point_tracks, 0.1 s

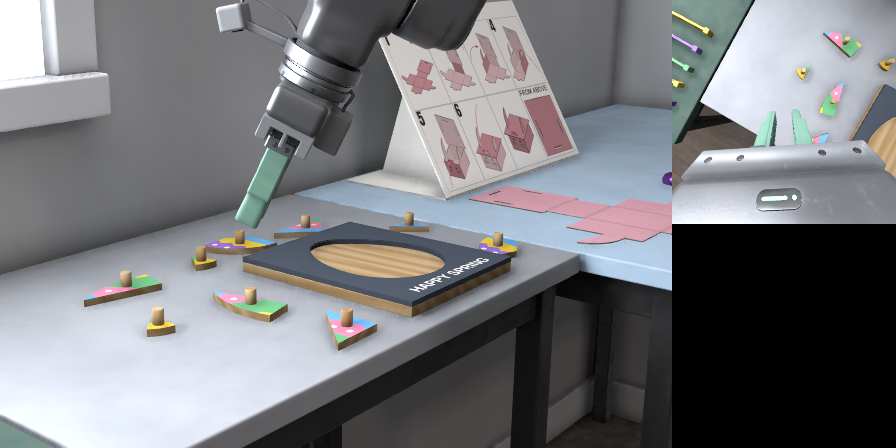R -73 -15 929, -43 86 28, 9 -27 96, 22. Camera 1158, 0 -96 -27
0: (310.0, 86.4, 0.895)
1: (249.2, 212.5, 0.909)
2: (257.0, 200.6, 0.949)

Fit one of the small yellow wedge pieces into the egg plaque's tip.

0: (300.5, 92.2, 0.916)
1: (243.6, 217.6, 0.922)
2: (244.4, 205.7, 0.962)
